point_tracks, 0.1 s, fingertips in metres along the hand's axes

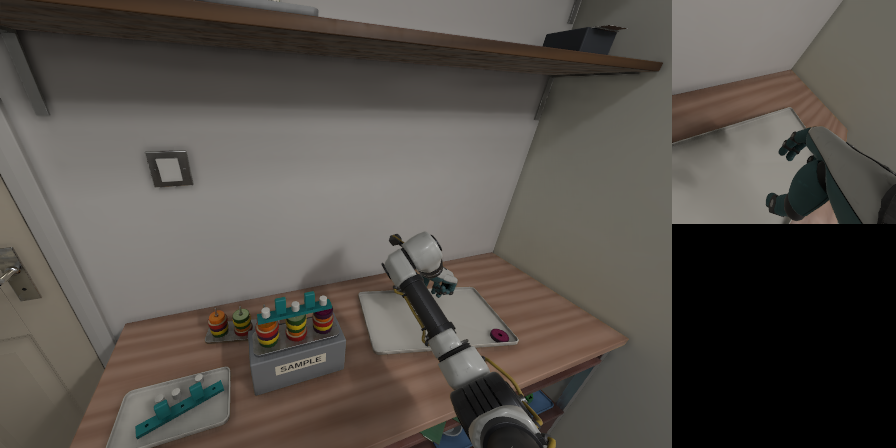R 268 207 763, -5 90 44, 82 -21 53, 54, tips 14 12 124, 24 81 125, 6 81 125, -10 40 66, -22 39 60. Base. Camera 622, 4 -89 -44
0: (437.1, 260.3, 0.710)
1: (419.6, 299.8, 0.744)
2: (436.0, 290.5, 0.783)
3 thumb: (0.014, 0.012, 0.124)
4 index: (0.024, 0.081, 0.125)
5 middle: (0.006, 0.081, 0.125)
6 ring: (-0.010, 0.040, 0.066)
7 little: (-0.022, 0.039, 0.060)
base: (0.000, 0.000, 0.000)

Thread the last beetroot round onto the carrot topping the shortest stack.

0: (459.0, 267.7, 0.710)
1: (439.4, 305.9, 0.747)
2: (457.7, 298.2, 0.779)
3 thumb: (0.015, 0.012, 0.124)
4 index: (0.024, 0.082, 0.125)
5 middle: (0.006, 0.081, 0.126)
6 ring: (-0.010, 0.041, 0.065)
7 little: (-0.021, 0.039, 0.059)
